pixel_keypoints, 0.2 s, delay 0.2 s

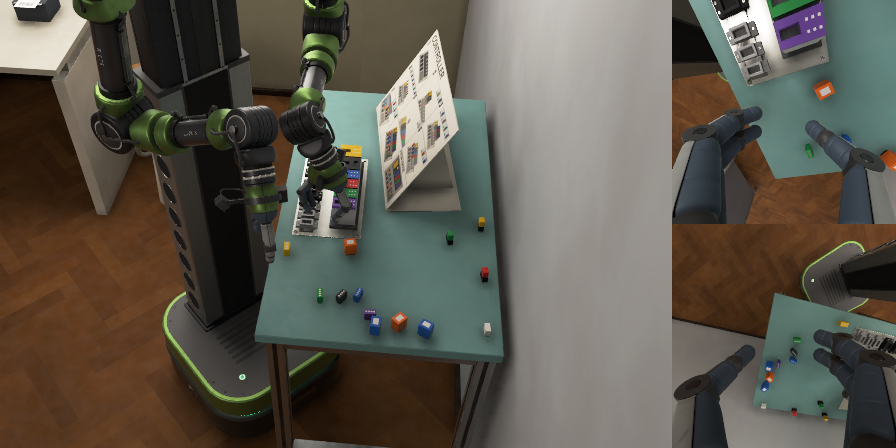R -135 31 1384, -1 68 73, -24 -71 66, 64, tips 0 -41 145, 12 40 146, -12 40 146. L -29 -31 1627, -10 66 74, 88 41 -25, 47, tips 0 33 145, 12 -32 147, -12 -32 146. Base. Camera 1303, 1 -68 -73

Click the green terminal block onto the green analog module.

R426457500434545502426502499t500500500i500500500m500500500 L484508464488581456475545473t500500500i500500500m500500500 B500500500
